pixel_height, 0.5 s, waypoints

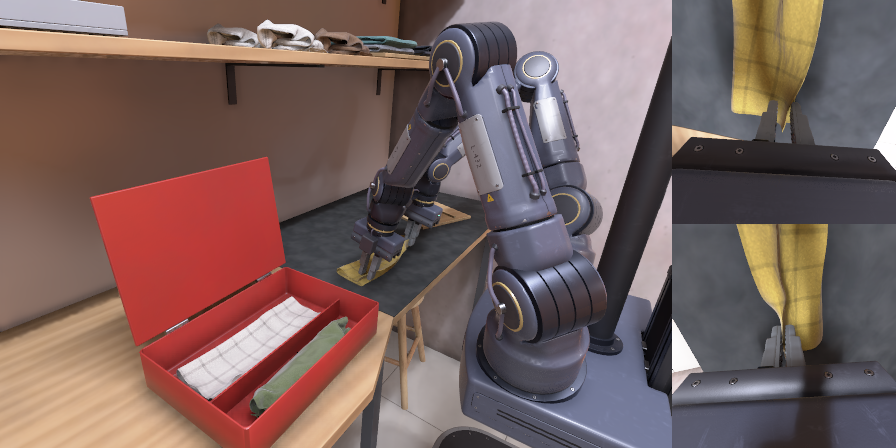R 216 436 964, -15 98 12, -76 -19 62, 4. L 85 444 794, -17 97 14, 75 23 -62, 15. Base. Camera 471, 1 38 93, 100 -2 0

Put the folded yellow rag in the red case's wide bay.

R406230062500498500496 L372262045500500500528 B500500500
